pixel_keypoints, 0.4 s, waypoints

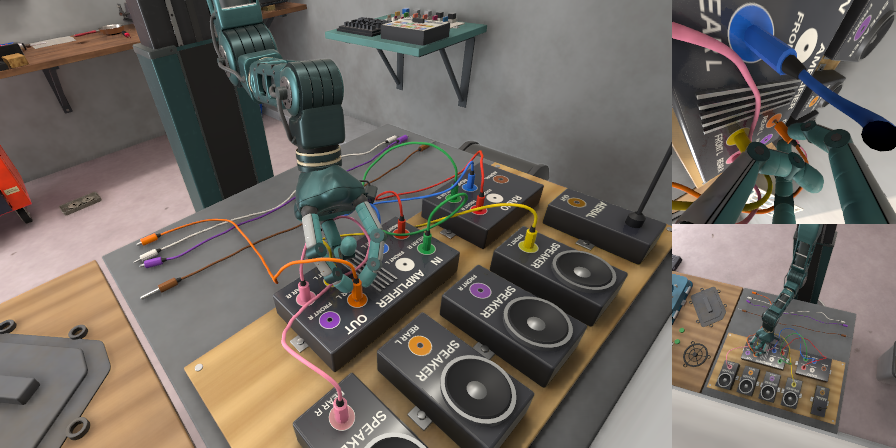R 21 70 486, 28 93 -24, 21 -30 -93, 21, tips 0 30 106, 12 7 151, -11 6 151. Base. Camera 436, -8 -79 -61

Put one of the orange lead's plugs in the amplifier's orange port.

R490465517513595507518591536t500500501i486493492m514493492 B500500500
